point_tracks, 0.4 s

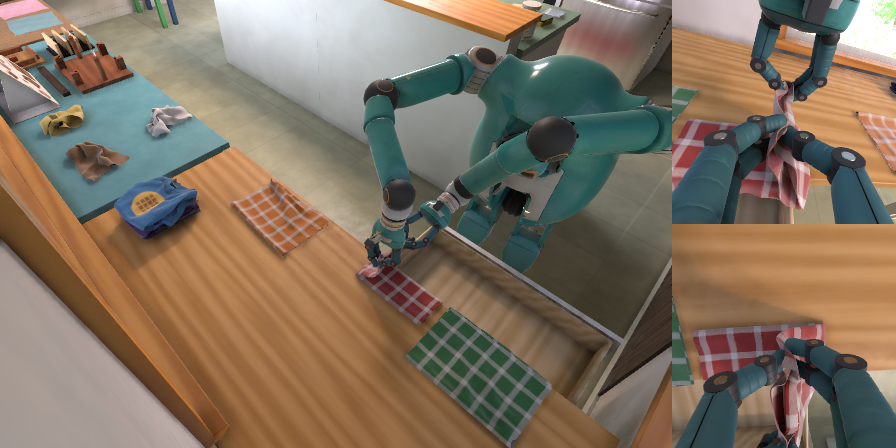R 121 103 1068, -10 72 69, -70 -54 47, 0, tips 0 -2 141, 12 9 145, -12 9 145. L 192 49 1103, -74 66 -10, -65 -68 36, 0, tips 0 3 142, 12 -6 144, -12 -6 145. Base. Camera 1761, 0 -67 -74
0: (388.9, 229.6, 0.986)
1: (383.1, 263.7, 1.063)
2: (377.4, 259.3, 1.073)
3: (0.000, -0.002, 0.141)
4: (0.012, 0.009, 0.145)
5: (-0.012, 0.009, 0.145)
10: (435.8, 212.2, 1.115)
11: (401.9, 238.3, 1.106)
12: (407.1, 243.4, 1.099)
13: (0.000, 0.003, 0.142)
14: (0.012, -0.006, 0.144)
15: (-0.012, -0.006, 0.145)
base: (0.000, 0.000, 0.000)

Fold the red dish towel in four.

0: (399.1, 244.7, 0.987)
1: (391.1, 276.7, 1.067)
2: (385.4, 272.0, 1.076)
3: (0.000, 0.017, 0.130)
4: (0.012, -0.010, 0.136)
5: (-0.012, -0.011, 0.135)
10: (441.6, 222.9, 1.122)
11: (409.6, 250.5, 1.109)
12: (414.9, 255.6, 1.105)
13: (0.000, -0.016, 0.129)
14: (0.012, 0.011, 0.135)
15: (-0.012, 0.014, 0.135)
